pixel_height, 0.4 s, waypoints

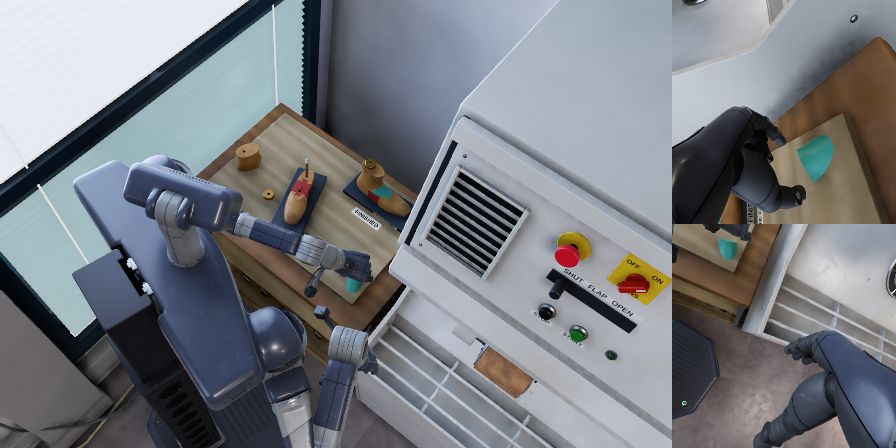R 94 1428 439, -34 91 -25, 73 42 53, 96, tips 15 -12 123, 21 106 124, 4 106 125, -13 107 122, -28 104 102. L 148 1610 777, 15 90 41, -94 0 34, 35, tips 15 -12 125, 15 -81 125, 6 -44 74, -10 -40 66, -21 -39 60. Base. Camera 1666, 5 86 50, 100 -6 0

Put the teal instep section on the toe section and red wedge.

R341369238500500500500 L355276030500500500492t500494499i500507500m500500500r500500500l500500500 B500500500
